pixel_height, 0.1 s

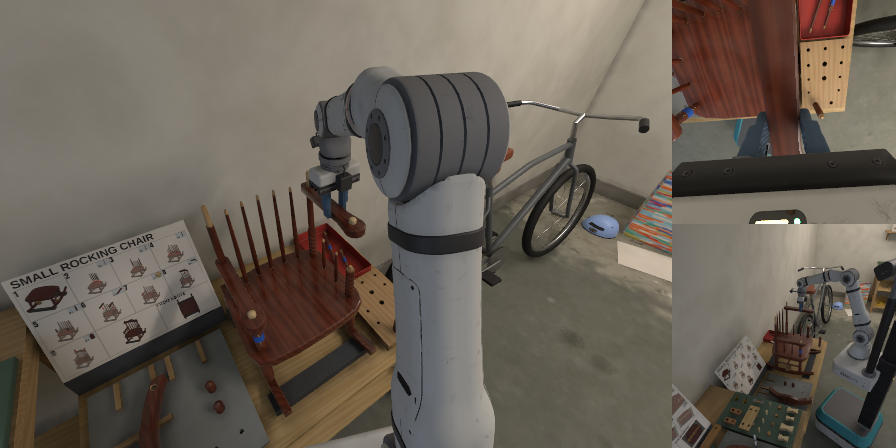R -3 442 588, 0 100 0, 82 0 58, 34. Base. Camera 907, 0 64 77, 100 0 0

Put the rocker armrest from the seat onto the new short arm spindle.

R334215444500500500466 B500500500
